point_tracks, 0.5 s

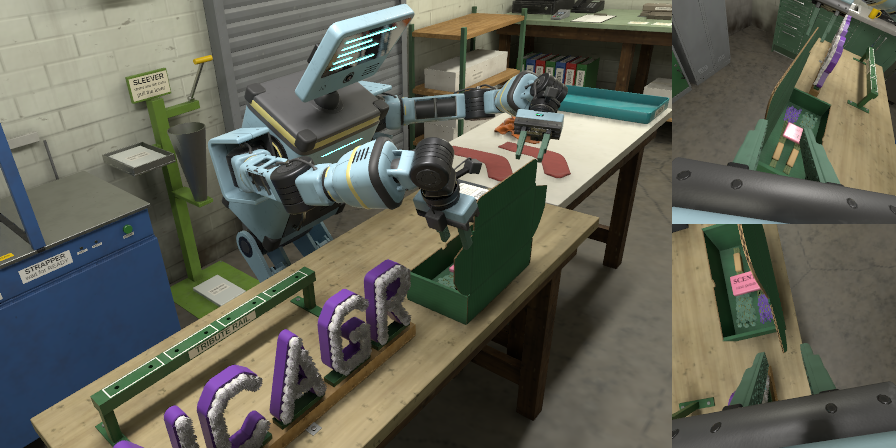R 239 29 1112, 35 64 68, 73 28 -63, 40. L 475 -169 1367, -37 85 -38, -89 -20 41, 40. Base. Camera 829, -7 -88 -47
0: (442.0, 197.1, 1.030)
1: (442.2, 233.3, 1.131)
2: (468.0, 242.1, 1.093)
10: (539.8, 116.0, 1.412)
11: (515.9, 152.1, 1.379)
12: (541.3, 155.8, 1.354)
base: (0.000, 0.000, 0.000)

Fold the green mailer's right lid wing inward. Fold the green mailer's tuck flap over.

0: (442.0, 197.3, 1.030)
1: (442.2, 233.4, 1.131)
2: (468.1, 242.2, 1.093)
10: (566.2, 109.5, 1.377)
11: (533.4, 142.9, 1.358)
12: (557.9, 147.6, 1.321)
